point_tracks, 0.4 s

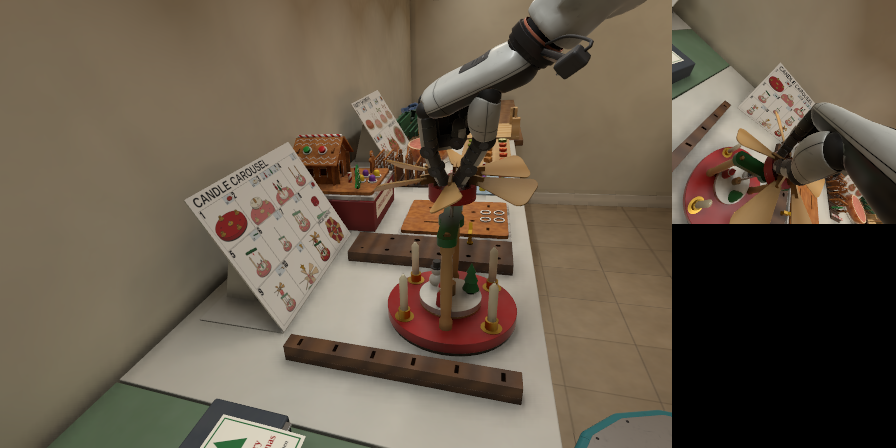R 178 -75 615, 11 77 62, -90 -19 39, 0, tips 20 55 177, 23 79 178, 9 64 90, -14 61 81, -31 59 73. Base. Camera 485, -10 -91 -41
0: (457.0, 99.0, 0.540)
1: (457.2, 175.4, 0.611)
2: (444.0, 173.6, 0.619)
3: (0.020, 0.055, 0.177)
4: (0.023, 0.079, 0.178)
5: (0.009, 0.064, 0.090)
6: (-0.014, 0.061, 0.081)
7: (-0.031, 0.059, 0.073)
base: (0.000, 0.000, 0.000)

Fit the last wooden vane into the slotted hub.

0: (456.8, 99.2, 0.541)
1: (459.0, 175.8, 0.611)
2: (441.9, 173.4, 0.621)
3: (0.020, 0.046, 0.177)
4: (0.022, 0.084, 0.178)
5: (0.009, 0.064, 0.093)
6: (-0.014, 0.058, 0.086)
7: (-0.030, 0.057, 0.078)
